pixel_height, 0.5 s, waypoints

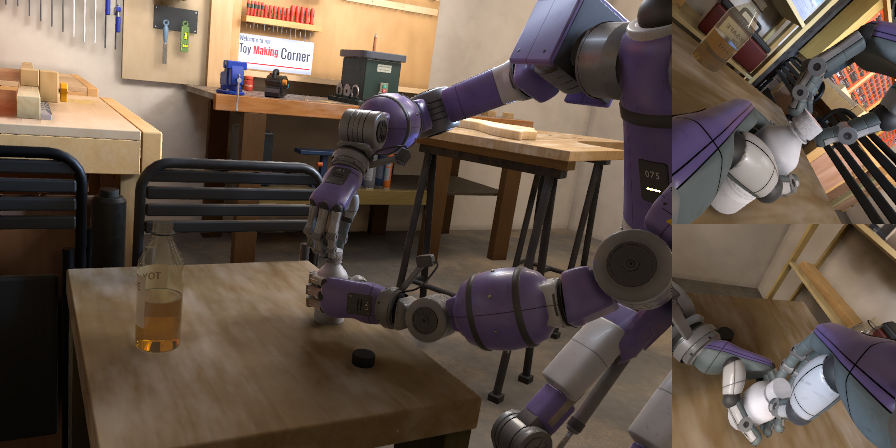R 28 284 1002, 0 100 0, -43 0 -90, 19, tips 15 30 124, 22 66 125, 4 63 125, -12 59 122. L 20 347 1030, -35 11 93, 94 1 35, 13, tips 16 -30 123, 21 -63 124, 4 -53 124, -12 -59 121. Camera 410, 3 23 97, 99 -11 0

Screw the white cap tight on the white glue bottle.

R333249125500515500485t503527490i499482494m500493497r500500500 L325278064500500500487t500486497i500508498m500504499r500502500
